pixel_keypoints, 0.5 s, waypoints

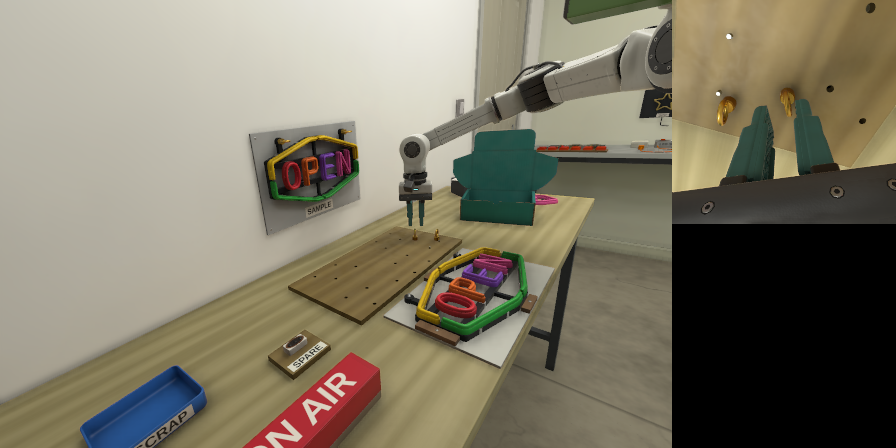R 249 -9 967, 10 94 32, -97 1 26, 22. Base. Camera 396, -9 -94 -33

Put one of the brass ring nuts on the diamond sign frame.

R577440504584496505570497505
